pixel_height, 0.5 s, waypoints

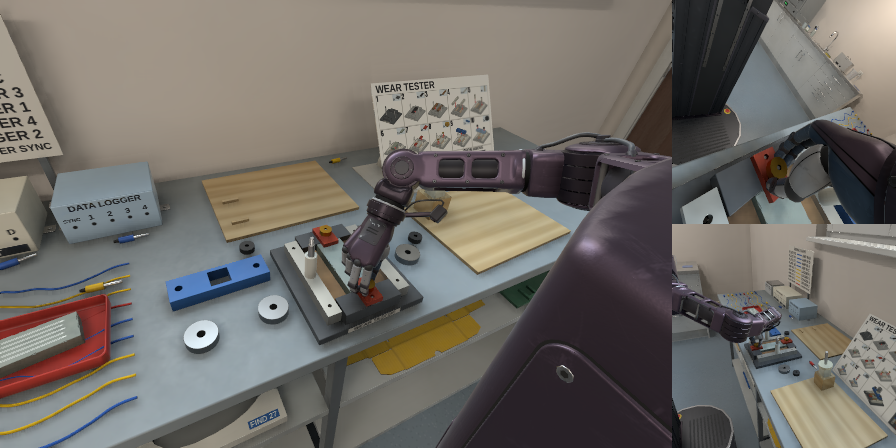R 86 446 415, 0 100 0, -57 0 -82, 22, tips 12 21 105, 20 56 106, 5 56 105, -8 34 55, -18 33 50. Base. Camera 514, 4 61 79, 100 -7 0

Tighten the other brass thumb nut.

R366282068500500500480t502524491i498487495m499486495r500500497l501500498 B500500500
